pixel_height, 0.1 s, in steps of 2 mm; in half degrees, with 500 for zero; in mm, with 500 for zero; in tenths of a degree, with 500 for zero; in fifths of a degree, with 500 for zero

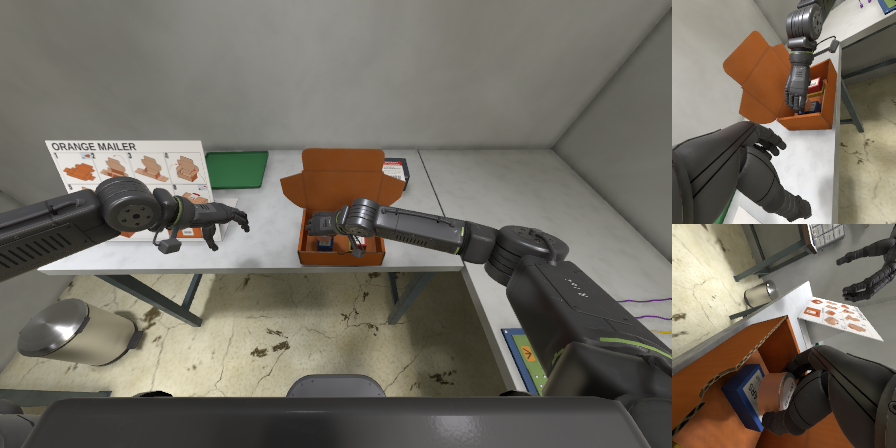R -34 538 394, 1 87 50, -100 1 2, 45, tips 13 12 104, 18 69 105, 3 69 105, -10 64 102, -23 65 92. L -249 434 303, 0 100 0, -71 0 -71, 66, tips 12 0 105, 18 -79 105, 3 -78 105, -11 -79 102, -23 -80 90. Base. Head 0 52. Camera 1450, 0 78 62, 100 0 0

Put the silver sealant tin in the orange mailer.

R323234449500500500485t500518497i500489498m501493499r500498499l500500500 L229236508500500500500t500500500i500500500r500500500l500500500 B500500500
